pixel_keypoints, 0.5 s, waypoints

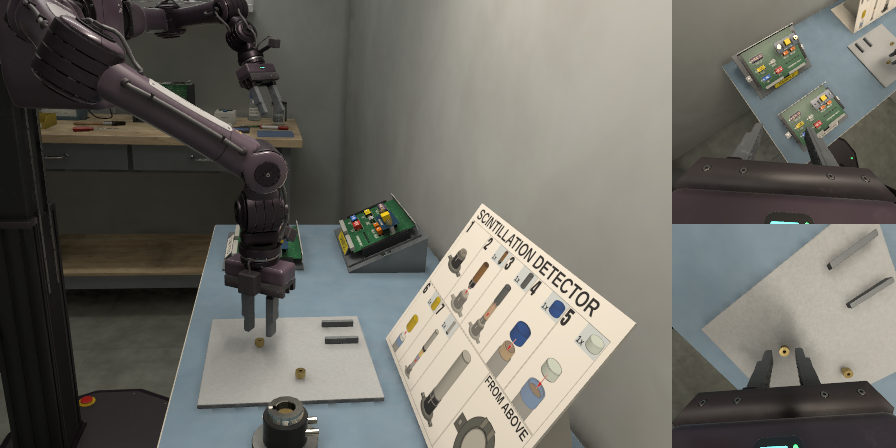R -131 176 946, -4 95 31, 92 16 -35, 32. L -172 -306 1458, 38 92 2, -55 25 -80, 60. Base. Camera 1321, 4 -95 -32

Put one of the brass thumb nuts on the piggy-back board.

R424573507411662507437672507 L418265500425329500444326500 B500500500
